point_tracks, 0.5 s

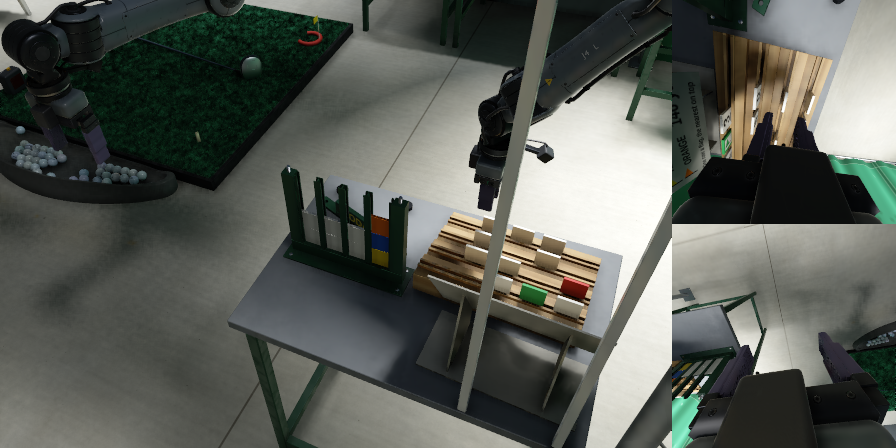R -474 -140 1094, 6 69 72, -90 -28 34, 94. L 310 -53 1202, 6 69 72, 46 -66 60, 32. Base. Camera 1022, -6 -69 -72
0: (52.9, 92.1, 1.008)
1: (102.5, 154.6, 1.075)
2: (55.9, 140.2, 1.113)
10: (495.4, 151.0, 1.116)
11: (491.2, 188.9, 1.218)
12: (483.5, 205.2, 1.187)
base: (0.000, 0.000, 0.000)

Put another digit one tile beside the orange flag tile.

0: (52.8, 92.1, 1.007)
1: (102.4, 154.6, 1.075)
2: (55.8, 140.2, 1.113)
10: (531.2, 174.3, 1.183)
11: (524.5, 208.6, 1.285)
12: (517.7, 224.3, 1.254)
